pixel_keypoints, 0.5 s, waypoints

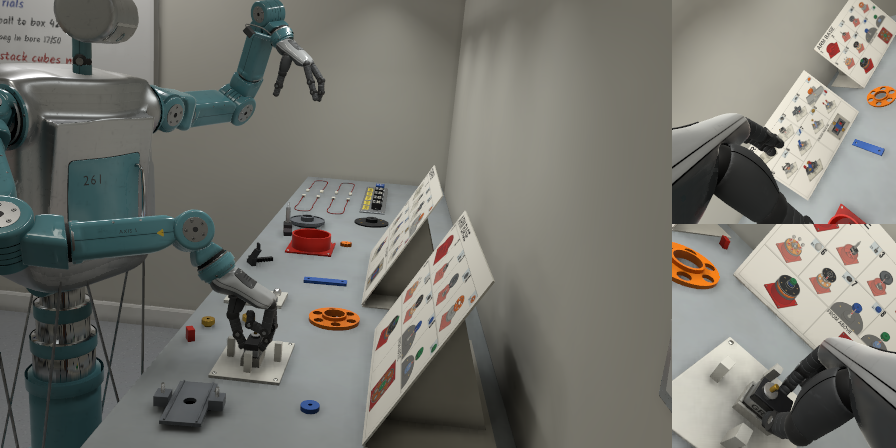R -144 205 1154, -6 96 26, 99 8 -9, 9, tips 16 30 124, 15 64 125, 7 45 63. L -101 -331 1705, -7 97 24, -89 -17 42, 96, tips 15 12 123, 21 -106 124, 4 -106 125. Base. Camera 533, 7 -97 -24

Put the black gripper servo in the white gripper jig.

R418583502409680501423682502t500499500i500501500m500500500 B500500500
